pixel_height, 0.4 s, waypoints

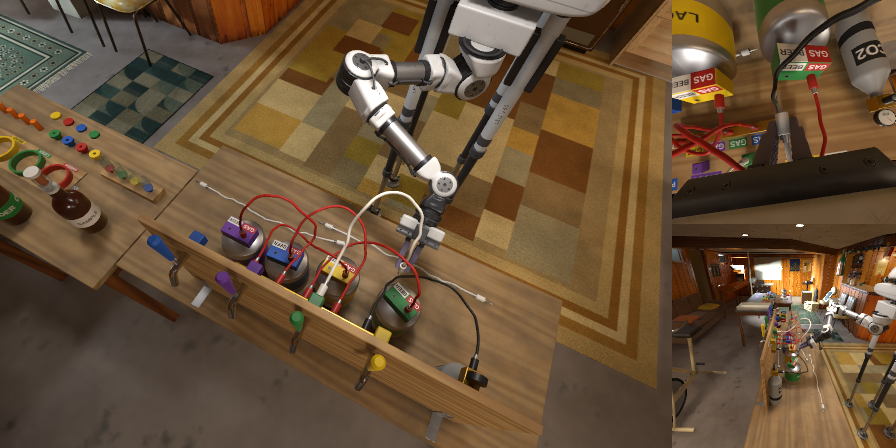R 214 792 307, -38 56 -74, 89 1 -45, 16. Base. Camera 1085, 5 88 47, 100 -5 0

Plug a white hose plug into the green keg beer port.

R395281272500500499484 B500500500
